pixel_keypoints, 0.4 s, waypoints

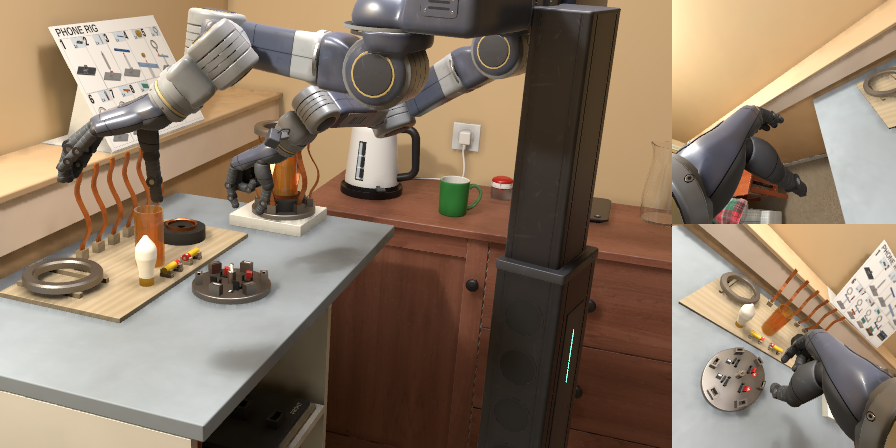R -167 -36 1563, -11 92 37, -90 -25 35, 23, tips 15 21 124, 15 73 125, 6 43 74, -10 40 66, -22 39 60. L -298 -56 1111, -24 91 33, 96 26 -2, 96, tips 15 12 123, 21 -106 124, 4 -106 125, -13 -107 122, -28 -104 102. Base. Camera 637, 4 -95 -32

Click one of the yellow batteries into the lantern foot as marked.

R349442523353533523332522522t500500500i500500500m500500499r500500499l500500500 L293310499320454500238421499 B500500500
